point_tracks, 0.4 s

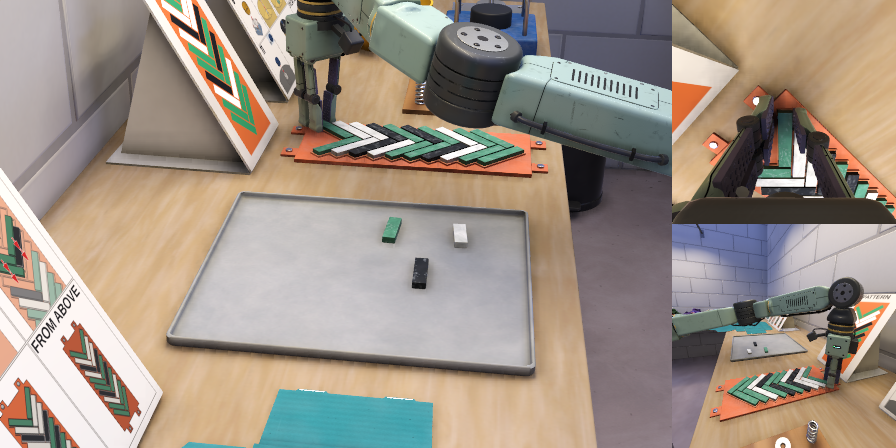R -23 -160 1521, 0 89 46, 80 -27 53, 21. Base. Camera 586, 1 -89 -46
0: (319.0, 32.2, 1.465)
1: (307.7, 115.8, 1.510)
2: (330.5, 109.7, 1.531)
base: (0.000, 0.000, 0.000)

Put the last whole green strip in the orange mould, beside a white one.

0: (320.4, 12.0, 1.451)
1: (305.3, 98.0, 1.492)
2: (335.4, 90.2, 1.521)
